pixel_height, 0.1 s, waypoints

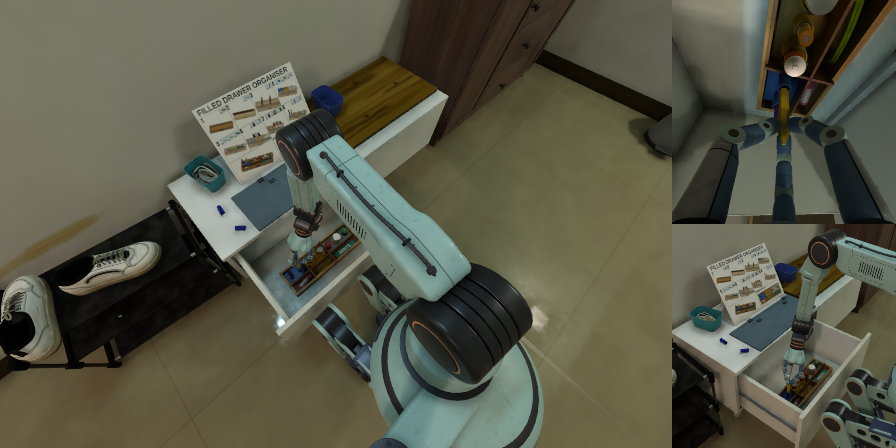R -145 926 332, -23 90 -36, 48 -21 -85, 9, tips 0 -13 147, 11 6 147, -10 6 146. Base. Camera 1048, 0 89 46, 100 0 0

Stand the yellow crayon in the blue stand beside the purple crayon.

R296260118499500501491t500507497i492493495m506497498 B500500500
